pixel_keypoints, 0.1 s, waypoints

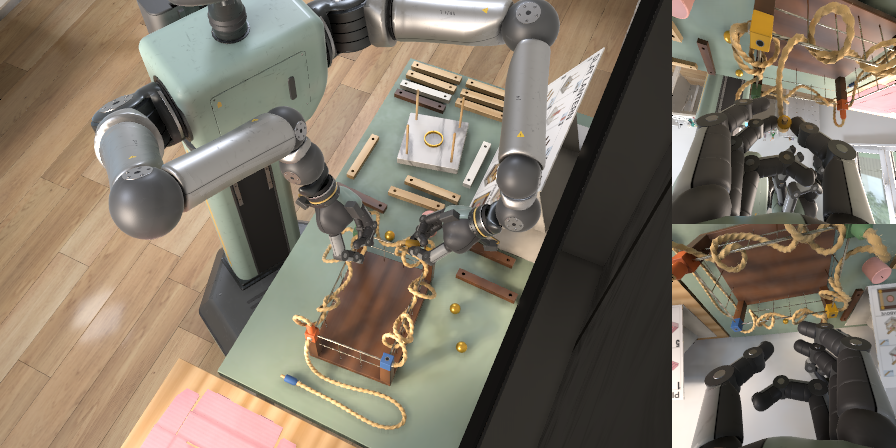R 51 45 1367, 47 64 61, 48 -76 43, 23, tips 0 -21 145, 23 24 146, 0 19 147, -23 -21 97. L 160 38 1420, -68 27 68, -18 84 -51, 11, tips 0 15 145, 23 -25 146, 0 -14 147, -23 22 97. Base. Camera 1442, -6 -52 -85

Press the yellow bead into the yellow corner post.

R499470510530540508537517506t500500500i500500500m500500499r500500501 L627502499579533502581520498t500494498i500501500m500509497r500500501 B500500500
